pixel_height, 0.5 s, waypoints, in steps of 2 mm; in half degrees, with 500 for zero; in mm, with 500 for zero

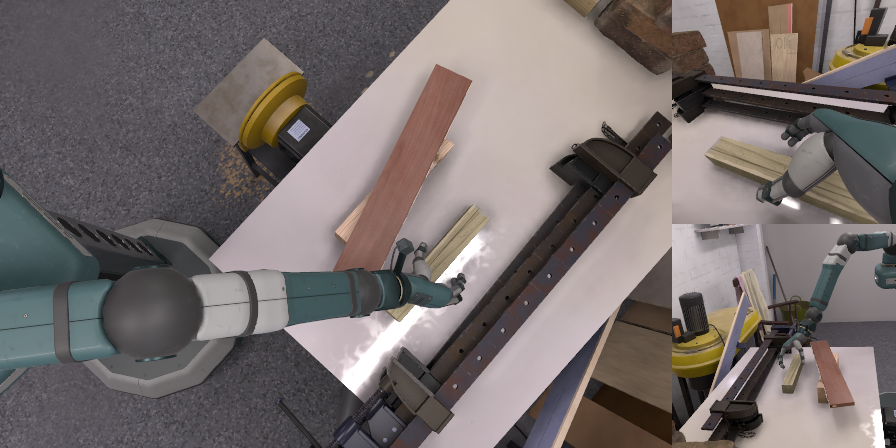R 201 1005 73, 34 73 59, 75 17 -64, 75, tips 15 2 125, 21 93 126, 4 92 125. Camera 1914, 0 99 15, 100 0 0

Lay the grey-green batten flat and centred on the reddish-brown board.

R434264439500500500495t500501499i500497500m500498500
